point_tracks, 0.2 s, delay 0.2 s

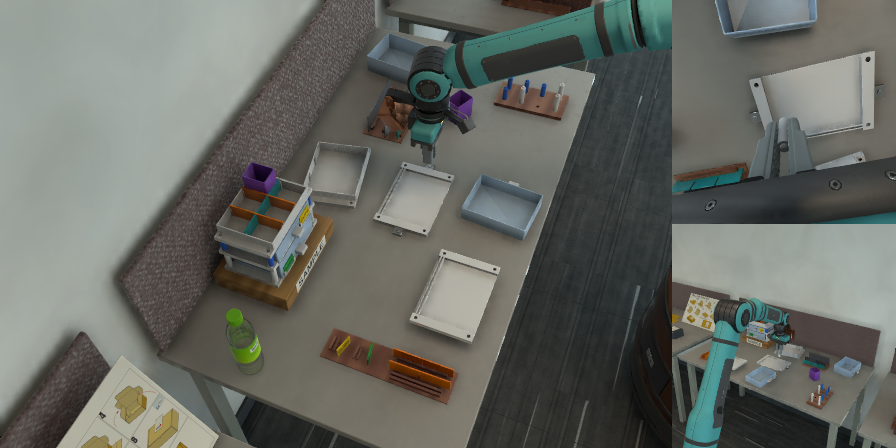R 202 -148 1523, 8 62 78, -41 74 -54, 10. Camera 1860, -8 -62 -78
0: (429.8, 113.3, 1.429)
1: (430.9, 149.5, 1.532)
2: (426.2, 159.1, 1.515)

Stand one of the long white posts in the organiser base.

0: (385.8, 146.5, 1.404)
1: (388.8, 182.9, 1.503)
2: (385.3, 189.7, 1.493)
